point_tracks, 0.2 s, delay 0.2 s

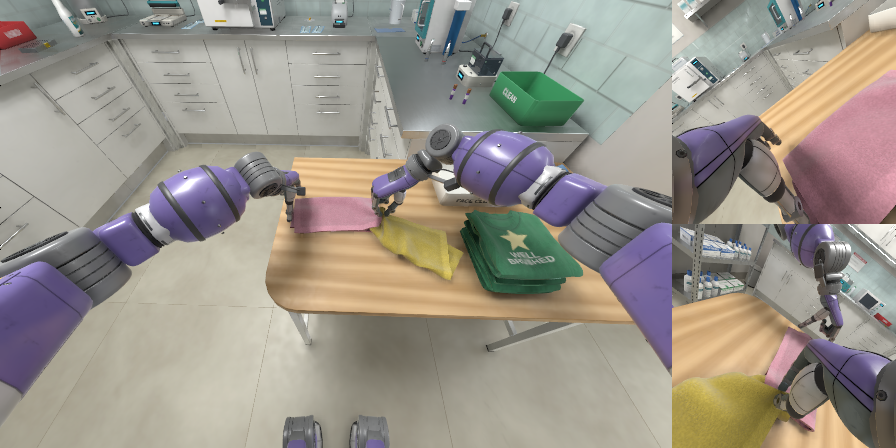R 127 -31 608, 0 62 78, -100 1 -1, 0, tips 15 37 123, 16 55 124, 7 45 63, -10 43 56. L -122 -65 655, 1 58 82, -13 81 -57, 71, tips 15 13 123, 15 -104 124, 7 -43 74, -10 -40 66. Base. Head 0 52. Camera 1309, 0 -62 -78
0: (390.6, 177.2, 0.514)
1: (385.6, 211.7, 0.608)
2: (378.3, 211.7, 0.608)
3: (0.015, 0.037, 0.123)
4: (0.016, 0.055, 0.124)
5: (0.007, 0.045, 0.063)
6: (-0.010, 0.043, 0.056)
10: (285.5, 169.1, 0.557)
11: (289.5, 213.1, 0.629)
12: (296.8, 189.5, 0.681)
13: (0.015, 0.013, 0.123)
14: (0.015, -0.104, 0.124)
15: (0.007, -0.043, 0.074)
16: (-0.010, -0.040, 0.066)
base: (0.000, 0.000, 0.000)
head: (-0.002, 0.902)

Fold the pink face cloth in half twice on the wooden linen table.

0: (390.6, 177.2, 0.514)
1: (385.6, 211.7, 0.608)
2: (378.3, 211.8, 0.608)
3: (0.016, 0.046, 0.120)
4: (0.018, 0.047, 0.121)
10: (290.2, 162.2, 0.519)
11: (293.9, 209.9, 0.591)
12: (301.3, 185.2, 0.643)
13: (0.015, 0.012, 0.123)
14: (0.015, -0.105, 0.124)
